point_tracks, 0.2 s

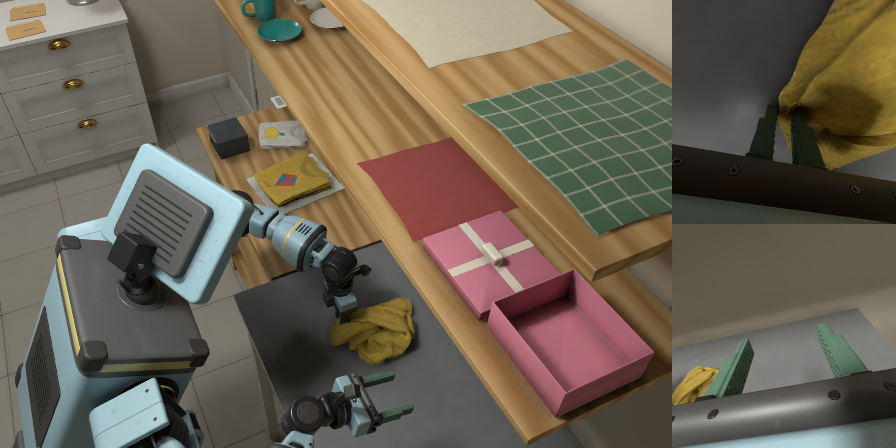R 124 341 1310, 89 -12 43, 40 64 -66, 70. L 14 253 1774, 3 72 69, 41 62 -66, 17. Base. Camera 1449, -2 -71 -71
0: (343.8, 406.5, 1.258)
1: (386.5, 374.5, 1.339)
2: (407.2, 410.5, 1.280)
10: (339.3, 287.1, 1.691)
11: (343.0, 320.6, 1.762)
12: (337.4, 310.9, 1.787)
base: (0.000, 0.000, 0.000)

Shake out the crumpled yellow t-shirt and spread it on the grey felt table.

0: (343.9, 406.4, 1.258)
1: (386.6, 374.5, 1.339)
2: (407.3, 410.5, 1.280)
10: (339.5, 287.4, 1.693)
11: (343.0, 320.7, 1.765)
12: (337.5, 311.1, 1.789)
